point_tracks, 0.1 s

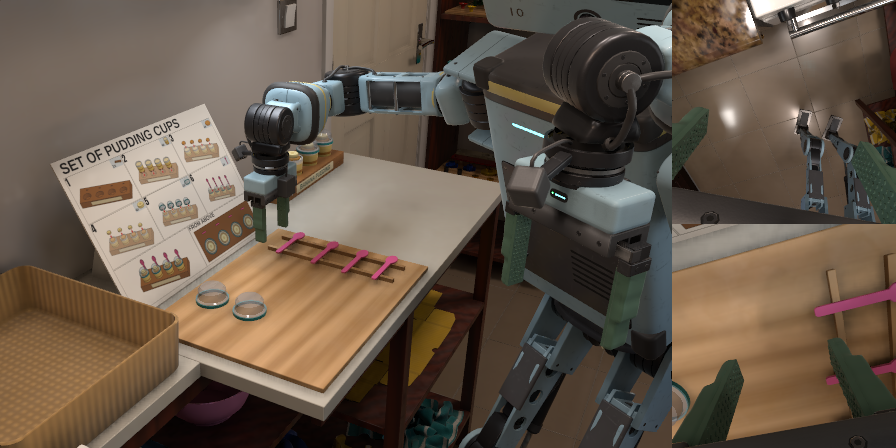R -123 8 1392, -2 90 44, 48 -38 79, 66. L 201 68 649, -2 90 43, -51 -38 77, 110. Base. Camera 1560, 2 -90 -43
0: (269.6, 168.8, 1.339)
1: (258.6, 235.7, 1.358)
2: (283.1, 218.5, 1.426)
10: (581.4, 174.0, 0.598)
11: (509.1, 268.2, 0.700)
12: (618.4, 334.9, 0.599)
base: (0.000, 0.000, 0.000)

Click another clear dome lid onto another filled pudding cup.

0: (264.2, 181.8, 1.292)
1: (252.7, 250.9, 1.311)
2: (278.3, 232.5, 1.378)
10: (581.8, 174.1, 0.598)
11: (509.4, 268.2, 0.699)
12: (618.7, 335.0, 0.599)
